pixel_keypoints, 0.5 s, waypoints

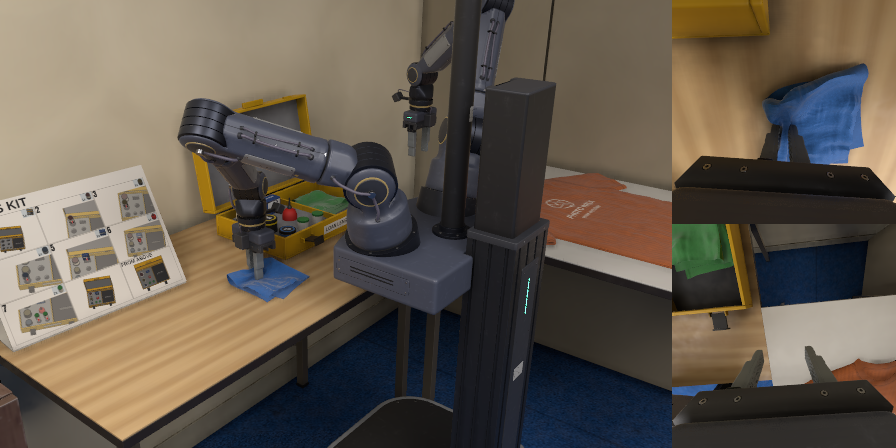R 244 -221 2068, -1 92 38, 63 -29 72, 58. L -195 119 1705, 3 94 35, 69 24 -68, 12. Base. Camera 778, 0 -92 -38

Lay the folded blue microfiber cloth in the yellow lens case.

R583328500 L418506497425576499419572496 B500500500
